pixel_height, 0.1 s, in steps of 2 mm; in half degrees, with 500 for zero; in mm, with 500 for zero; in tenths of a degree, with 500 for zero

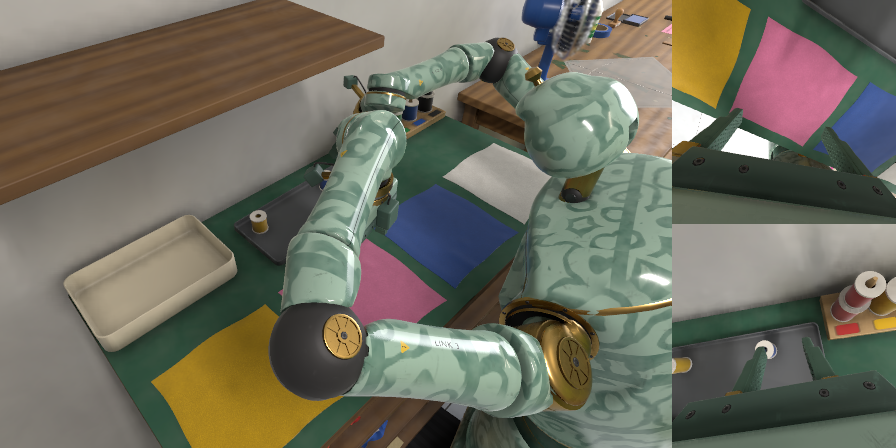R 14 573 855, -39 84 38, 68 -1 73, 50. L 45 530 494, 0 100 0, 53 0 85, 110. Base. Camera 1480, 0 69 72, 100 0 0

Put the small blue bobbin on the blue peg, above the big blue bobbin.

R333160444501497501500 L364248475500500500500 B500500500
